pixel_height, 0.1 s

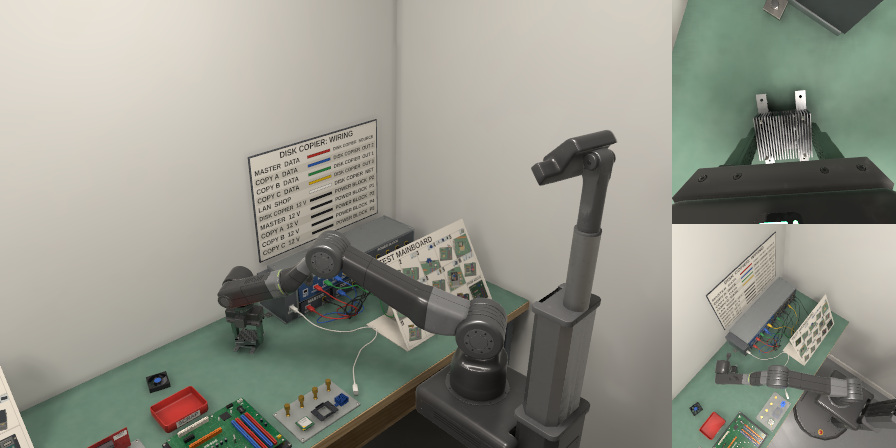R -324 1164 1556, 2 100 9, 97 0 -26, 70. Base. Camera 1189, -2 44 90, 100 4 0

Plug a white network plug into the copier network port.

R248336025500500500518 B500500500
